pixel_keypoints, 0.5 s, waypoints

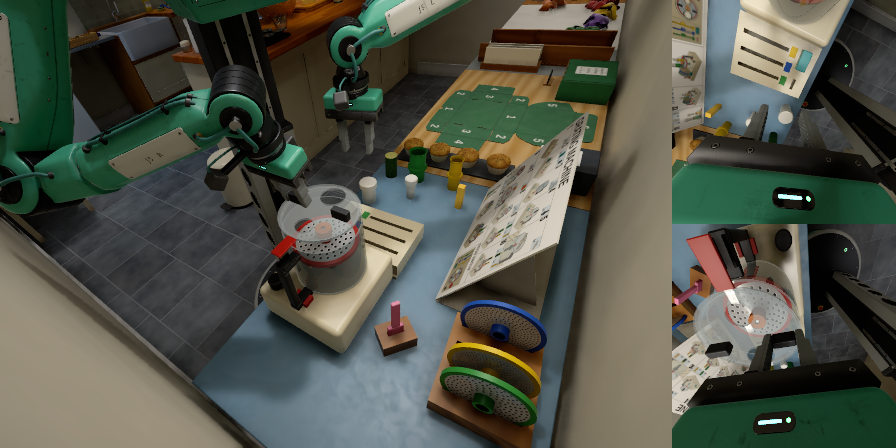R -74 -51 587, 27 53 80, -81 -32 48, 33. L 48 -173 705, 13 71 69, -91 -18 37, 46. Base. Camera 628, -13 -71 -69

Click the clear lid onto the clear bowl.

R432397517465467528456462501 L515303500
